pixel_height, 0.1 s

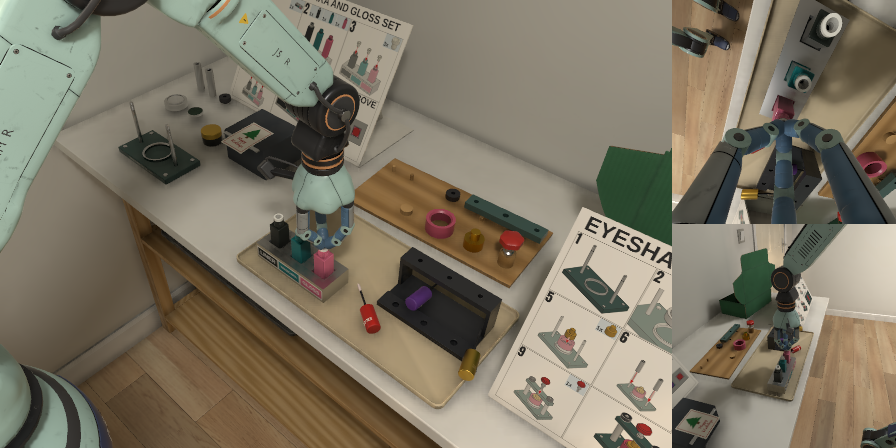R -18 656 672, 0 100 1, 77 0 64, 0, tips 0 -6 147, 5 4 147, -6 4 147. Base. Camera 766, 0 68 73, 100 0 0

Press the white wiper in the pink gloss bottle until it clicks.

R323242102500500500509t500514491i481489487m519489487
